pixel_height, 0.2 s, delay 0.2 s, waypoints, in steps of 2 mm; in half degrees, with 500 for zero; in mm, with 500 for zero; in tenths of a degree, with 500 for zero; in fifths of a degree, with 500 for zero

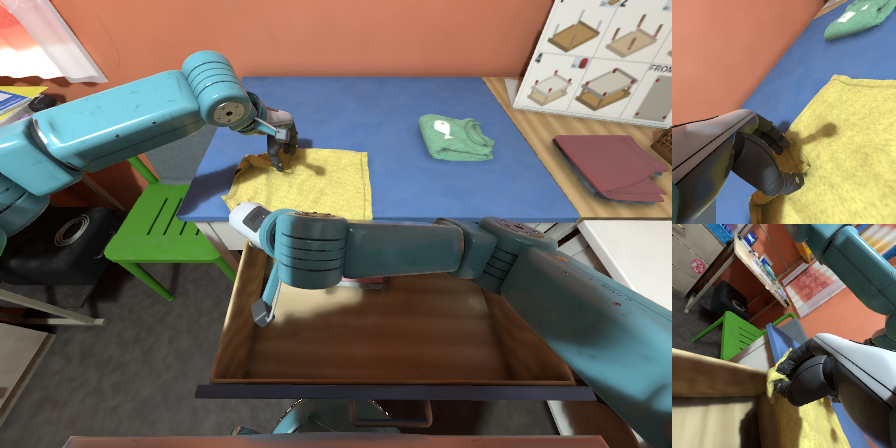R -133 375 232, -10 95 30, -76 -27 59, 0, tips 14 45 122, 23 56 125, 4 55 124. L -113 356 430, 1 100 2, -28 2 -96, 41, tips 15 -19 124, 21 -75 125, 4 -75 125. Base. Head 0 55. Camera 1181, 0 82 57, 100 0 0

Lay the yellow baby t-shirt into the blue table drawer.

R261237403t505526486i497479490m501492495 L286166399501500500501t500501500i500499500m500499500 B500500500 E496499
